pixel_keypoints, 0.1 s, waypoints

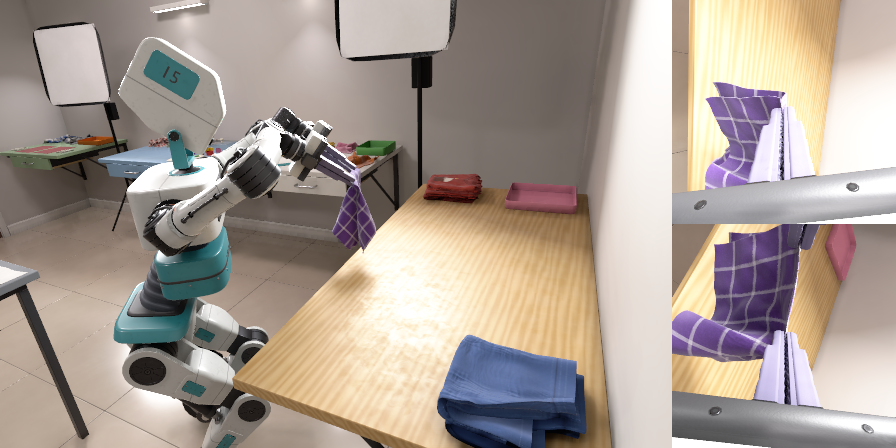R 39 -127 1188, 82 42 39, 55 -75 -37, 2. L 48 -175 1296, 82 58 4, 55 -75 -37, 2. Base. Camera 1369, -8 -92 -38

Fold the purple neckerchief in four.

R477403502509438503515426500 L483382501517409499511422502 B508501529
